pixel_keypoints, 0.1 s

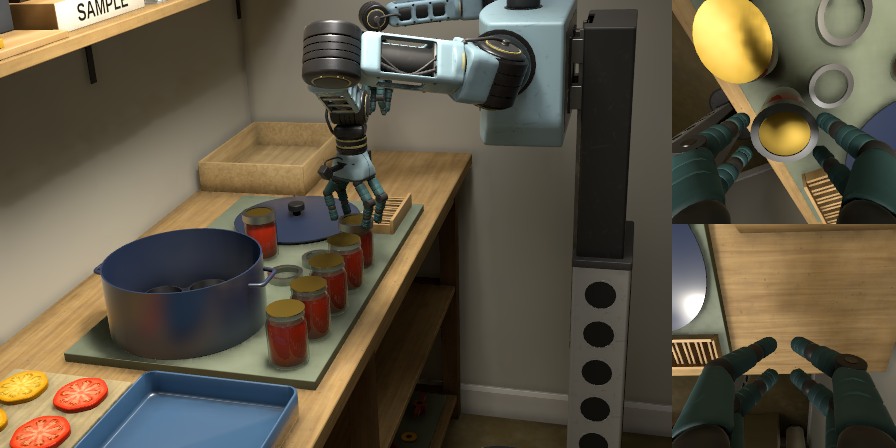R 104 -286 2249, 6 93 37, 31 -37 88, 13, tips 19 -14 131, 19 14 131, -19 14 131, -19 -14 131. L 39 -17 1803, 6 93 37, -74 -21 64, 63, tips 20 39 130, 19 -40 131, -19 -40 131, -19 39 131. Base. Camera 777, -6 -93 -37

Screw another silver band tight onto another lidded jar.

R539253500539328501543324499t500500500m500499500r500500500 L515398500496485489540484511t500501500i500500500m500500500r500501500 B500500500
